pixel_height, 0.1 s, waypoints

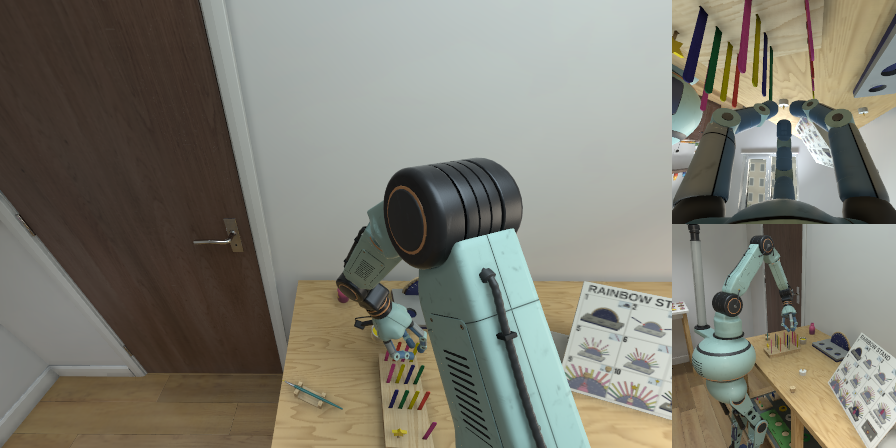R 193 637 370, 58 80 -18, 64 -31 71, 16, tips 0 -16 147, 14 8 147, -13 8 147. Base. Head -15 35. Camera 787, 0 57 82, 100 0 0

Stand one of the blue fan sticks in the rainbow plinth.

R412347150500500500501t500500500i500500500m500500500 B500499500
